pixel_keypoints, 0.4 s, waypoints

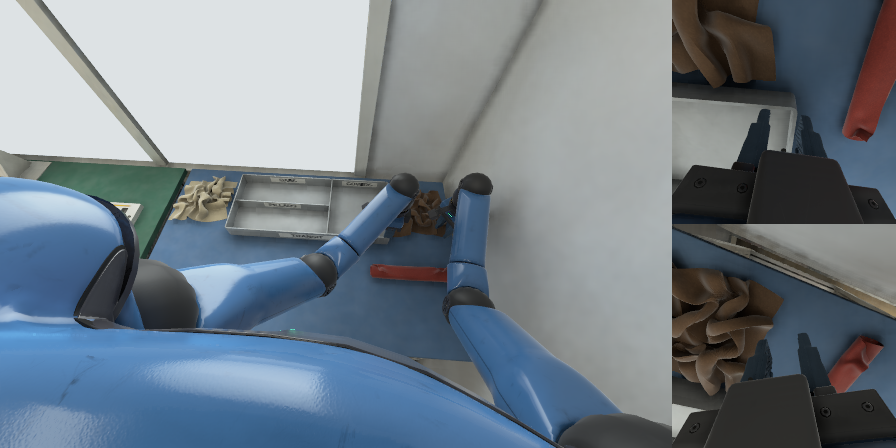R 362 19 854, 0 51 86, 46 76 -46, 32. L 177 19 852, 0 51 86, -17 85 -50, 32. Base. Camera 821, 0 -51 -86

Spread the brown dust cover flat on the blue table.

R622471518605492517611511514 L568468517560509515559489515 B500500500
